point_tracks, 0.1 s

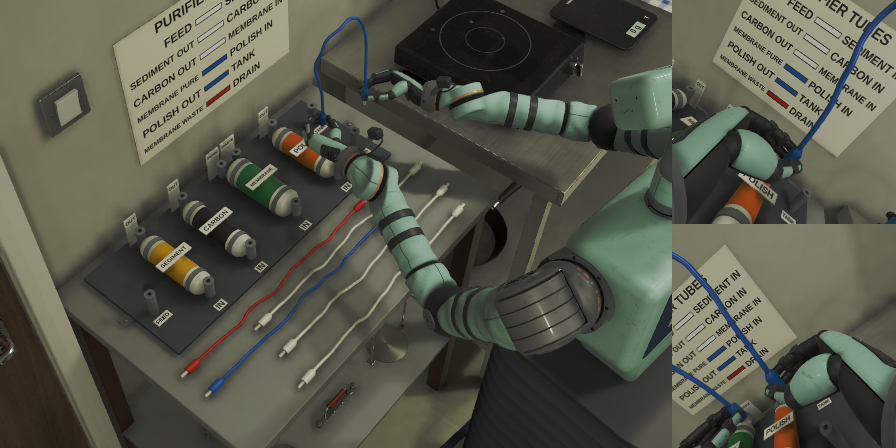R 63 -266 1771, -93 33 -17, -36 -73 57, 10, tips 13 27 104, 18 50 105, 3 49 105. L -27 -209 1750, -2 -70 72, 100 0 3, 10, tips 12 -28 105, 18 -51 105, 4 -51 105. Base. Camera 1411, 2 -62 -78
0: (420.1, 73.8, 1.791)
1: (368.9, 96.3, 1.762)
2: (363.1, 86.6, 1.780)
3: (0.013, 0.027, 0.104)
4: (0.018, 0.050, 0.105)
5: (0.003, 0.049, 0.105)
10: (322.3, 157.1, 1.663)
11: (329.1, 118.7, 1.750)
12: (314.0, 118.6, 1.749)
13: (0.012, -0.028, 0.105)
14: (0.018, -0.051, 0.105)
15: (0.004, -0.051, 0.105)
base: (0.000, 0.000, 0.000)

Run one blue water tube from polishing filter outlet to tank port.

0: (419.7, 74.4, 1.791)
1: (367.5, 95.3, 1.765)
2: (363.7, 88.8, 1.776)
3: (0.014, 0.038, 0.100)
4: (0.018, 0.044, 0.103)
5: (0.003, 0.045, 0.103)
10: (321.3, 157.8, 1.663)
11: (325.5, 119.3, 1.750)
12: (315.5, 119.3, 1.749)
13: (0.013, -0.040, 0.101)
14: (0.018, -0.043, 0.102)
15: (0.003, -0.047, 0.103)
